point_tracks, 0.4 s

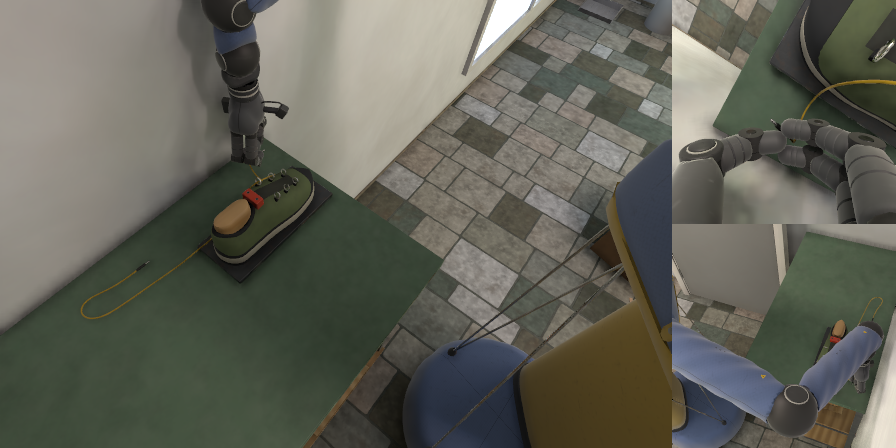R -190 -162 966, -6 54 84, -17 82 -54, 0, tips 0 -9 158, 15 6 160, -15 4 159. Base. Camera 792, 5 -54 -84
0: (246.9, 113.9, 0.866)
1: (254.4, 150.1, 0.972)
2: (252.0, 156.4, 0.961)
3: (0.000, -0.009, 0.158)
4: (0.015, 0.006, 0.160)
5: (-0.015, 0.004, 0.159)
base: (0.000, 0.000, 0.000)

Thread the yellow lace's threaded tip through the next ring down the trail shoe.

0: (249.6, 127.4, 0.904)
1: (256.6, 160.8, 1.010)
2: (254.3, 167.0, 0.999)
3: (0.000, -0.007, 0.157)
4: (0.015, 0.003, 0.158)
5: (-0.015, 0.004, 0.158)
